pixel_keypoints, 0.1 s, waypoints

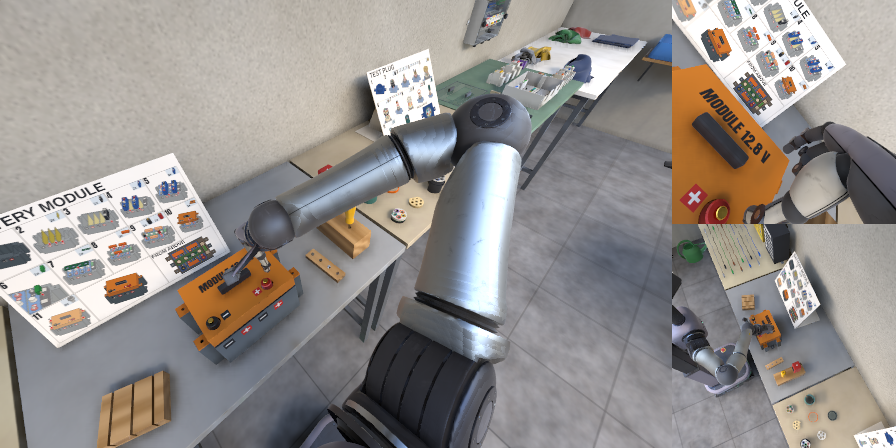R -168 66 556, -2 65 76, -68 -56 46, 45, tips 13 0 104, 13 78 103, 5 37 62, -8 34 55. Base. Head -48 49. Camera 644, 0 -66 -75

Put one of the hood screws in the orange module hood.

R444471598459536590445516576t500509487i500491488m500500501r500500500 B500500500 E501500
